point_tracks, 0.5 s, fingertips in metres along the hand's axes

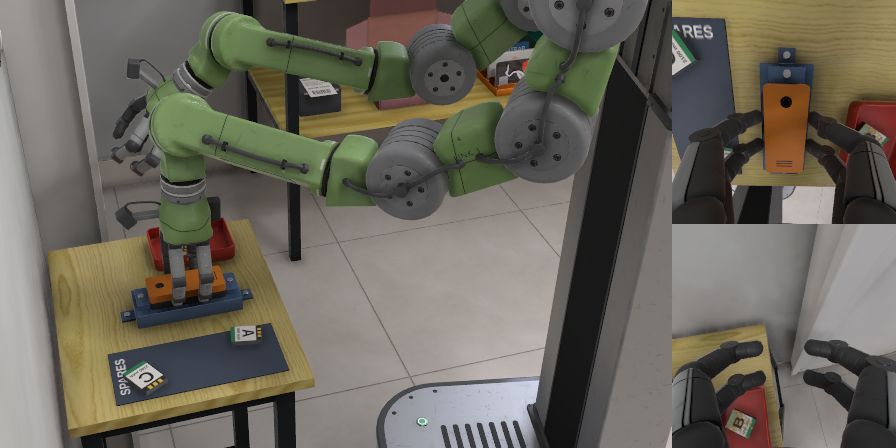R -327 -107 1499, -71 63 33, -13 -57 81, 40, tips 18 -28 131, 18 28 130, -18 28 130, -18 -28 130. L -212 83 1388, -6 83 56, -30 -55 78, 48, tips 18 33 146, 18 -31 146, -18 -31 146, -18 32 146. Base. Camera 1552, 1 -82 -57
0: (172.9, 100.7, 1.460)
1: (120.7, 163.2, 1.475)
2: (122.6, 143.3, 1.523)
3 thumb: (0.018, -0.028, 0.131)
4 index: (0.018, 0.028, 0.130)
5 middle: (-0.018, 0.028, 0.130)
6 ring: (-0.018, -0.028, 0.130)
10: (183.1, 210.6, 1.321)
11: (181.0, 267.5, 1.414)
12: (189.7, 295.9, 1.361)
13 thumb: (0.018, 0.033, 0.146)
14 index: (0.018, -0.031, 0.146)
15 middle: (-0.018, -0.031, 0.146)
16 ring: (-0.018, 0.032, 0.146)
base: (0.000, 0.000, 0.000)

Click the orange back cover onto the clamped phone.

0: (172.8, 100.9, 1.460)
1: (120.6, 163.3, 1.475)
2: (122.5, 143.3, 1.524)
5 middle: (-0.018, 0.029, 0.130)
6 ring: (-0.018, -0.029, 0.130)
10: (188.6, 193.6, 1.309)
11: (177.9, 249.7, 1.405)
12: (188.6, 284.4, 1.339)
13 thumb: (0.018, 0.040, 0.146)
14 index: (0.018, -0.040, 0.146)
15 middle: (-0.018, -0.039, 0.146)
16 ring: (-0.018, 0.040, 0.146)
